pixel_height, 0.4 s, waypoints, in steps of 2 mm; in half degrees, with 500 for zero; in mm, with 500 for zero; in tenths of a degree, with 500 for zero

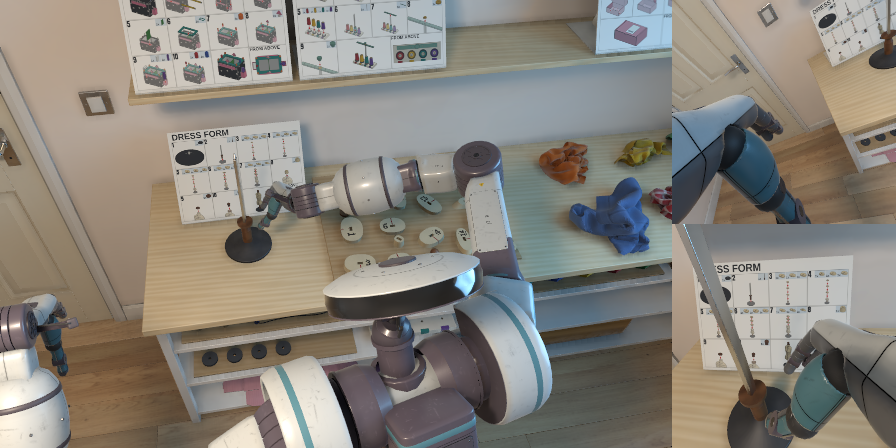R -205 1205 1171, -57 82 0, 1 0 100, 41, tips 21 16 153, 22 99 155, 8 55 93. L -581 1044 635, 0 100 0, 38 0 -92, 119, tips 22 14 152, 30 -130 154, 6 -130 154. Base. Camera 2150, 1 73 68, 100 -1 0

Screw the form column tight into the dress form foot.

R245220456501501501501t500500500i500501500m500500500 L058339553500500500500 B500500500
